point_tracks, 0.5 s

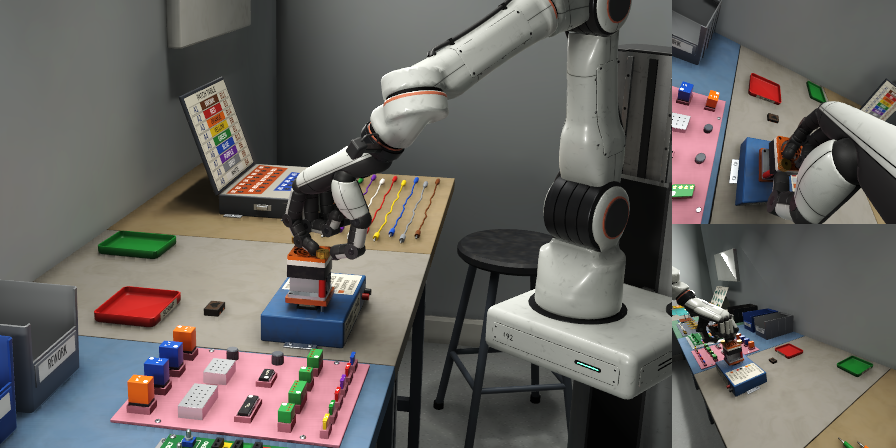R -13 50 1468, -1 95 30, -79 -19 58, 9, tips 25 46 155, 25 92 158, 8 62 106, -14 57 94, -30 55 85. Base. Camera 1434, 1 -96 -29
0: (326.9, 179.6, 1.432)
1: (334.1, 258.4, 1.460)
2: (318.8, 254.3, 1.477)
3: (0.025, 0.046, 0.155)
4: (0.025, 0.092, 0.158)
5: (0.008, 0.062, 0.106)
6: (-0.014, 0.057, 0.094)
7: (-0.030, 0.055, 0.085)
base: (0.000, 0.000, 0.000)

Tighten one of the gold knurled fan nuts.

0: (324.0, 180.0, 1.441)
1: (330.0, 257.8, 1.471)
2: (316.6, 255.2, 1.482)
3: (0.025, 0.049, 0.154)
4: (0.025, 0.089, 0.157)
7: (-0.029, 0.055, 0.085)
base: (0.000, 0.000, 0.001)
